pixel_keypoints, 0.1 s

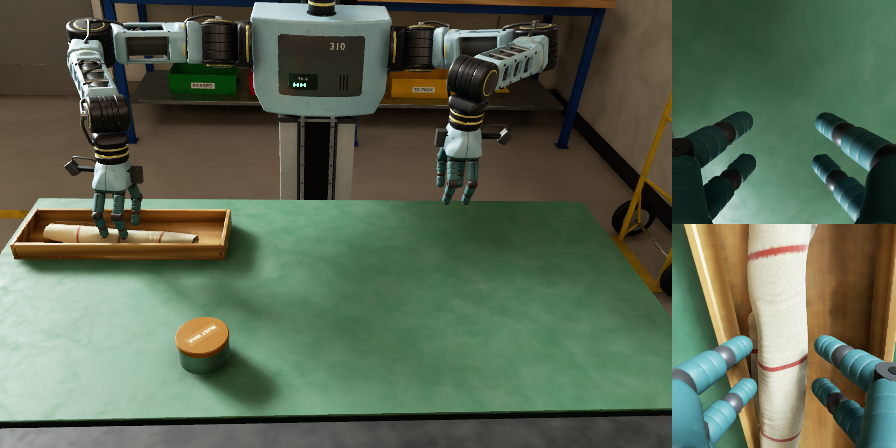R -424 2 1155, -5 91 41, 5 -41 91, 44, tips 19 -30 131, 19 30 131, -19 30 131, -19 -30 131. L 226 -67 1131, -4 83 56, 4 56 -83, 44, tips 18 30 131, 19 -30 131, -19 -30 131, -19 31 131. Base. Camera 706, 4 -83 -56

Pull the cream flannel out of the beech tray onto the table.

R279424508279521505293499509t500499500i500500500m500501500r500500500 L626361500619458502612435498t500501500i500500500m500500500r500500500 B500500500
